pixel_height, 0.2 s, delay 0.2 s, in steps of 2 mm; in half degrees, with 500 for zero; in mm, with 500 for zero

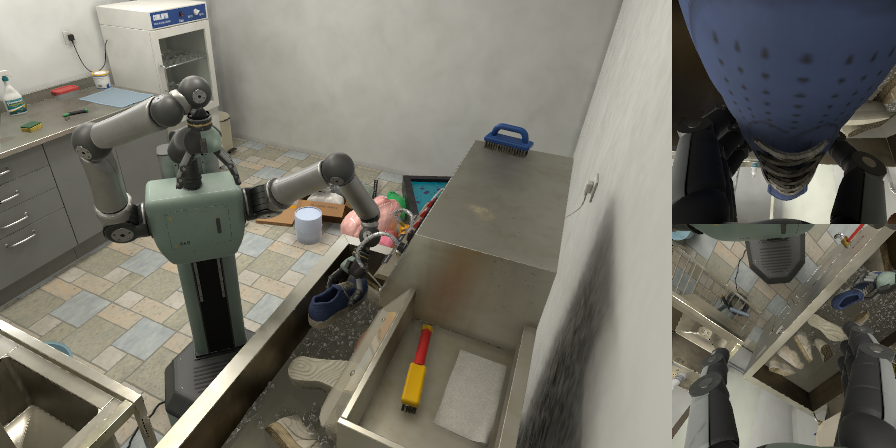R -332 565 1083, 0 100 0, 95 0 31, 126, tips 0 -75 145, 23 74 147, 0 74 147, -23 74 147. L 31 1081 1205, -43 78 -46, 72 -2 -69, 64, tips 0 46 144, 23 -43 147, 0 -35 146, -23 -32 146. Camera 1298, 1 54 84, 100 -1 0

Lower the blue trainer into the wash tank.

R208179366 L342312074497503497485t500464492i500520498m500520495r500520495
